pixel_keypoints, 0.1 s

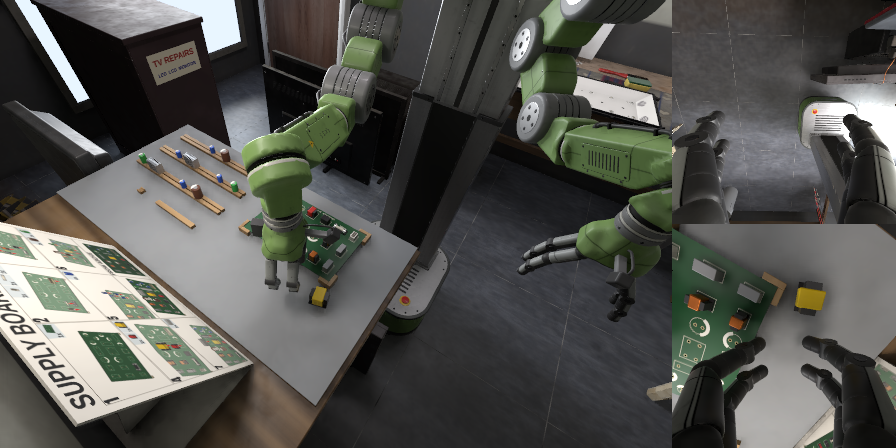R -90 87 594, -6 64 77, -10 76 -64, 40, tips 19 -27 146, 18 28 146, -18 28 146, -18 -28 146. L 412 105 546, -5 65 76, -82 -46 34, 126, tips 18 74 147, 18 -74 147, -18 -74 147, -18 74 147. Base. Camera 579, 5 -65 -76

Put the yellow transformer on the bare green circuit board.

R448508502455545504449588497i500500500m500500500r500500500 L781527500688556500777621500 B500500500
